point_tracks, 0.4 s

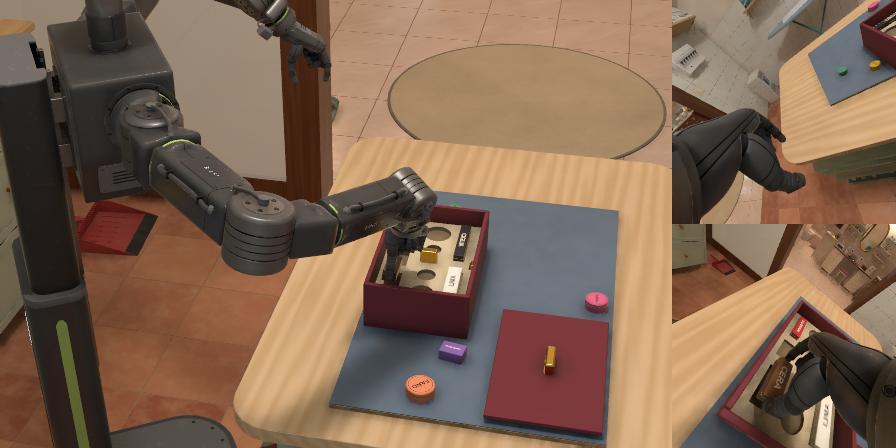R 96 67 1879, -13 88 46, 22 -43 88, 37, tips 13 7 105, 13 74 106, 5 38 53, -9 35 47, -19 35 43. L -51 -294 2238, 2 84 54, -99 8 -9, 32, tips 13 -8 104, 12 -70 106, 5 -37 62, -9 -34 55, -18 -33 50. Base. Camera 1180, -2 -84 -54
0: (403.6, 199.6, 1.823)
1: (389.1, 270.7, 1.854)
2: (394.9, 255.2, 1.904)
3: (0.013, 0.007, 0.105)
4: (0.013, 0.074, 0.106)
5: (0.005, 0.038, 0.053)
6: (-0.009, 0.035, 0.047)
7: (-0.019, 0.035, 0.043)
10: (307.5, 20.2, 2.173)
11: (296.3, 77.2, 2.236)
12: (322.3, 75.4, 2.241)
13: (0.013, -0.008, 0.104)
14: (0.012, -0.070, 0.106)
15: (0.005, -0.037, 0.062)
16: (-0.009, -0.034, 0.055)
17: (-0.018, -0.033, 0.050)
base: (0.000, 0.000, 0.000)

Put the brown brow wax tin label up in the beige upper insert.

0: (403.2, 203.5, 1.827)
1: (389.6, 272.4, 1.864)
2: (393.9, 261.0, 1.901)
3: (0.013, 0.018, 0.104)
4: (0.013, 0.063, 0.106)
6: (-0.009, 0.035, 0.048)
7: (-0.018, 0.035, 0.043)
10: (307.4, 20.1, 2.173)
11: (296.3, 77.2, 2.236)
12: (322.2, 75.4, 2.241)
13: (0.012, -0.008, 0.104)
16: (-0.009, -0.034, 0.054)
17: (-0.017, -0.033, 0.050)
